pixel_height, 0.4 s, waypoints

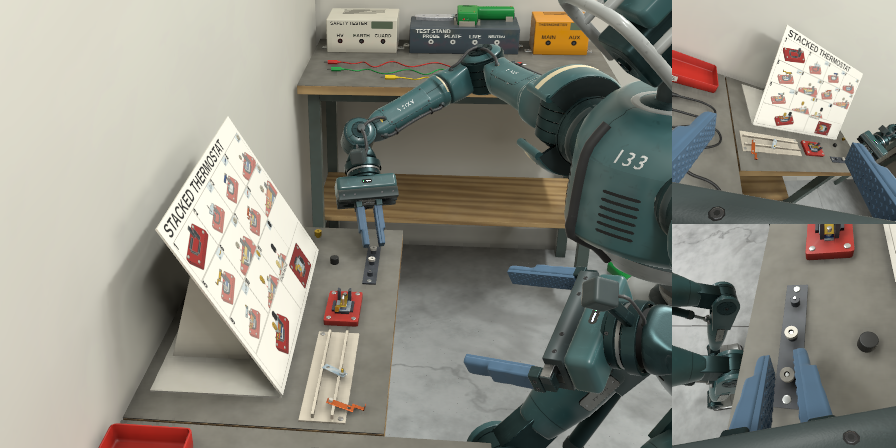R 53 723 1334, 11 67 -73, -99 0 -14, 18. L 160 486 718, -78 23 58, 48 -37 79, 110. Base. Camera 754, -1 46 89, 100 2 0

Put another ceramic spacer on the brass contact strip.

R372240027500500500500
